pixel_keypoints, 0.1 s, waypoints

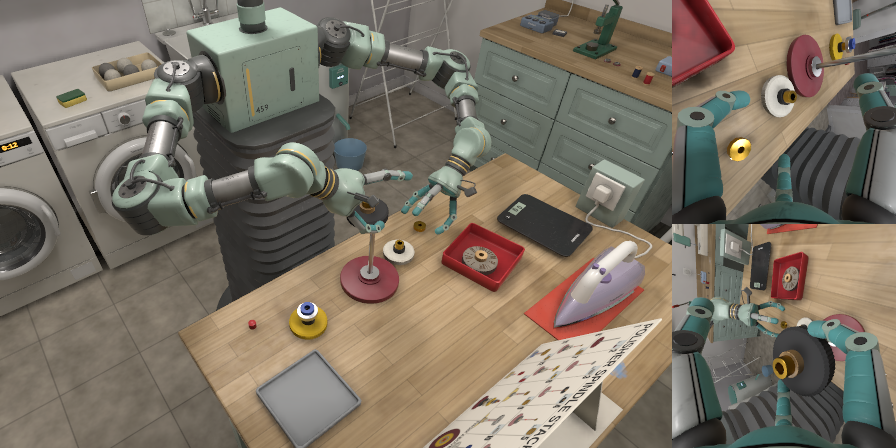R 87 -37 993, 68 24 69, -63 67 39, 118, tips 0 -88 144, 33 20 146, -65 37 146. L 230 -13 1267, -54 84 4, -36 -18 -91, 127, tips 0 88 144, 44 -26 147, -67 -38 147. Base. Camera 941, 0 -73 -68

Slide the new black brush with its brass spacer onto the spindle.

R511439525565429533528491522t500500501i495500499m504499501 L610434500580483497591499503t500500500i500500500m500500500 B500499500
